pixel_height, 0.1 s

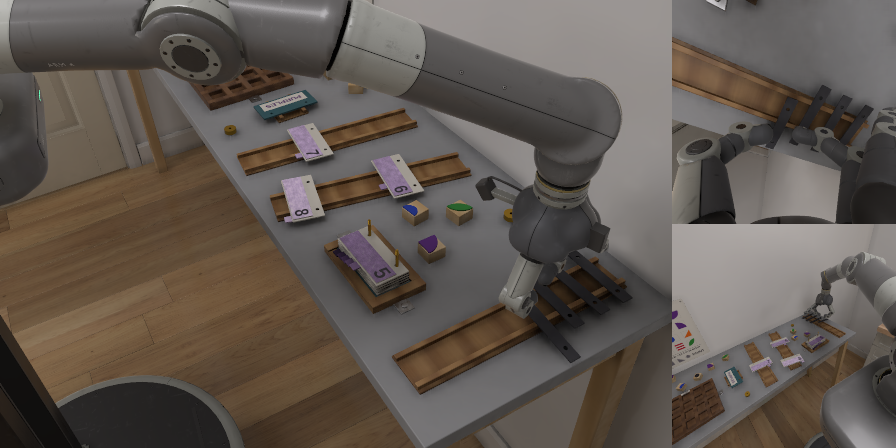R 226 659 600, 0 100 5, 67 -4 74, 23, tips 0 -26 158, 30 121 160, 0 21 159, -30 122 160. Camera 723, -4 66 75, 100 7 0

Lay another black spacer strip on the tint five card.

R535293058501516500501t500501501i500504496m500502501r500503497
